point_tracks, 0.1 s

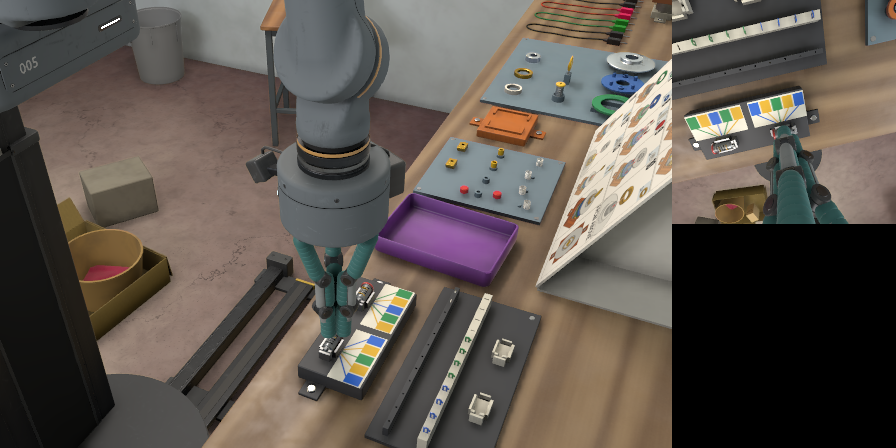R 0 103 749, 1 80 60, 8 59 -80, 2. Camera 1391, -1 -80 -60
0: (333.5, 230.3, 0.678)
1: (333.8, 314.7, 0.758)
2: (335.5, 329.6, 0.741)

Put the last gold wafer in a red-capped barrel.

0: (333.5, 234.0, 0.681)
1: (333.7, 318.4, 0.760)
2: (335.2, 332.0, 0.744)
